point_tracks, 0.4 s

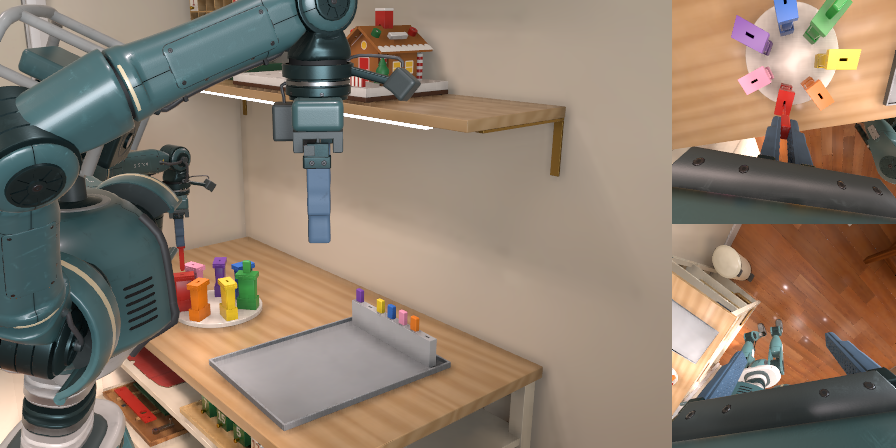R -16 -11 730, 1 96 28, 1 28 -96, 110. L -388 41 1764, 0 96 29, 26 27 -93, 11. Base. Camera 737, -1 -96 -28
0: (317.4, 94.5, 0.696)
1: (320.1, 196.4, 0.792)
2: (318.2, 230.7, 0.668)
10: (175.8, 192.7, 1.730)
11: (179.4, 241.3, 1.750)
12: (178.7, 237.6, 1.778)
base: (0.000, 0.000, 0.000)

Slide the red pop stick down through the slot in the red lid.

0: (317.1, 94.9, 0.696)
1: (319.9, 196.8, 0.793)
2: (317.9, 231.1, 0.668)
10: (176.4, 194.4, 1.731)
11: (179.8, 242.3, 1.756)
12: (179.4, 239.9, 1.775)
